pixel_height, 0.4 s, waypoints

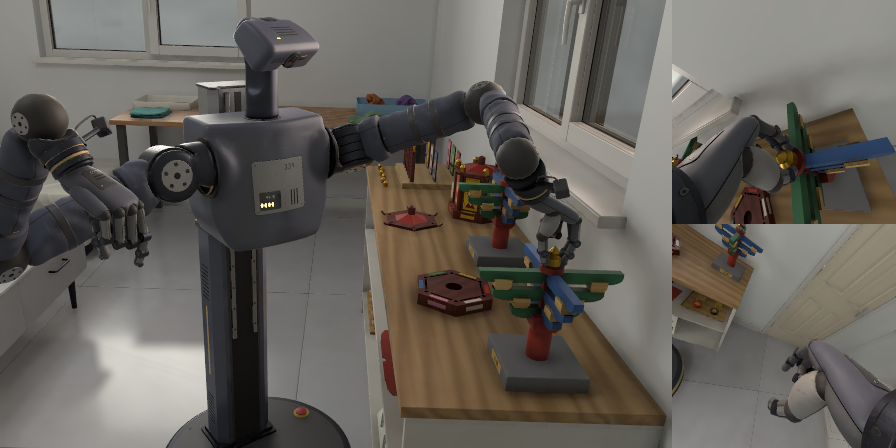R -309 362 816, 0 100 -1, 94 0 -34, 29, tips 15 16 125, 15 77 126, 7 43 74, -10 40 66, -22 39 59. L 428 441 1036, 0 100 0, -94 0 -33, 22, tips 16 -27 124, 24 -63 126, 6 -65 125, -10 -40 63, -21 -39 57. Base. Camera 694, 1 35 94, 100 -3 0

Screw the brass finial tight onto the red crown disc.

R121253332500500500500t500500500m500500500r500500500l500500499 L553256253500596500485t500481495i498510497m500508497r500500496l500500497
